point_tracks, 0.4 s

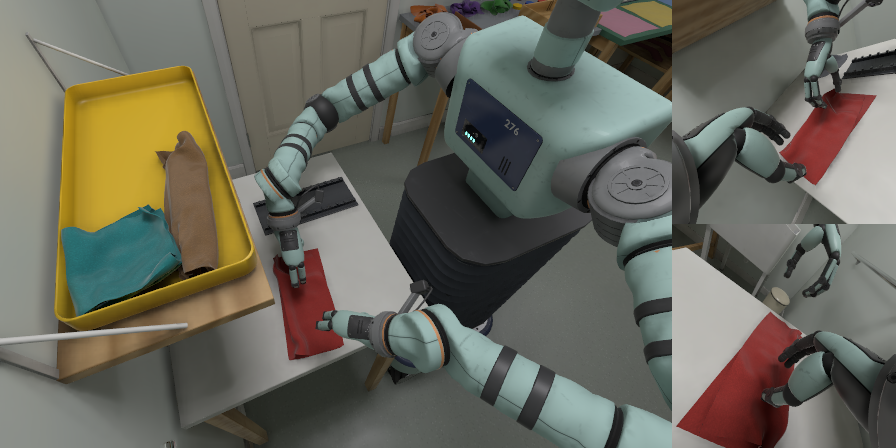R -80 98 734, 2 56 83, 14 82 -56, 43, tips 13 12 105, 18 67 106, 4 68 106. L 14 184 614, -12 34 93, 98 17 6, 40, tips 13 -13 105, 18 -66 105, 3 -66 106. Base. Camera 709, 3 -59 -80
0: (291.0, 239.3, 0.635)
1: (297.3, 255.4, 0.752)
2: (299.4, 281.1, 0.717)
3: (0.013, 0.012, 0.105)
4: (0.018, 0.067, 0.106)
5: (0.004, 0.068, 0.106)
10: (353.7, 318.7, 0.502)
11: (358.6, 326.1, 0.616)
12: (326.2, 321.1, 0.612)
13: (0.013, -0.013, 0.105)
14: (0.018, -0.066, 0.105)
15: (0.003, -0.066, 0.106)
base: (0.000, 0.000, 0.000)

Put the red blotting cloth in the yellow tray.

0: (299.6, 246.7, 0.628)
1: (300.9, 263.4, 0.743)
2: (309.1, 288.5, 0.709)
10: (364.8, 319.7, 0.499)
11: (366.7, 325.6, 0.614)
12: (334.7, 318.1, 0.611)
15: (0.003, -0.066, 0.105)
